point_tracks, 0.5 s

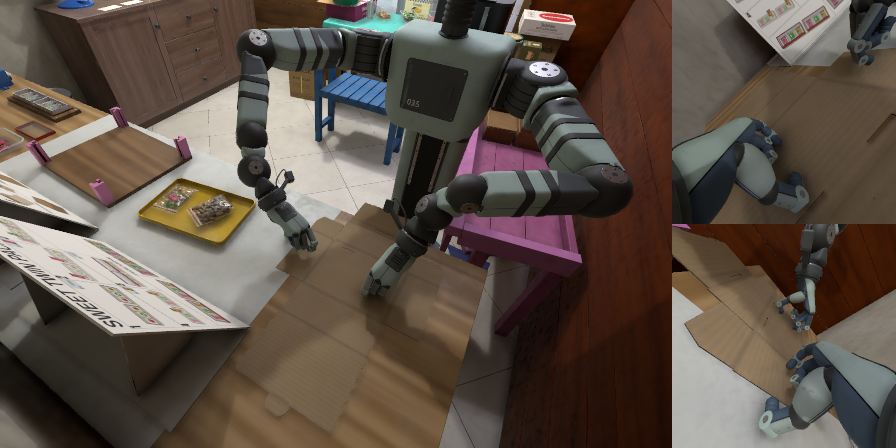R -79 53 740, 11 79 61, 71 36 -60, 29, tips 13 11 91, 13 68 91, 5 36 63, -8 34 55. L 80 128 681, -21 59 78, 61 -55 58, 28, tips 13 -12 90, 13 -67 91, 5 -37 62, -8 -34 56. Base. Camera 1380, 3 -69 -73
0: (291.0, 203.3, 0.668)
1: (294.5, 241.6, 0.755)
2: (308.0, 250.0, 0.726)
3: (0.013, 0.011, 0.091)
4: (0.013, 0.068, 0.091)
5: (0.005, 0.036, 0.063)
6: (-0.008, 0.034, 0.055)
10: (391.6, 253.8, 0.587)
11: (378.2, 275.5, 0.694)
12: (366.2, 290.1, 0.667)
13: (0.013, -0.012, 0.090)
14: (0.013, -0.067, 0.091)
15: (0.005, -0.037, 0.062)
16: (-0.008, -0.034, 0.056)
base: (0.000, 0.000, 0.000)

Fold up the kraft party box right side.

0: (295.6, 206.4, 0.666)
1: (299.3, 244.8, 0.753)
2: (312.9, 253.1, 0.723)
3: (0.013, 0.011, 0.090)
4: (0.013, 0.067, 0.091)
5: (0.005, 0.036, 0.062)
10: (390.6, 256.2, 0.595)
11: (377.9, 277.1, 0.702)
12: (365.4, 292.4, 0.674)
13: (0.011, -0.009, 0.091)
16: (-0.008, -0.034, 0.055)
base: (0.000, 0.000, -0.001)
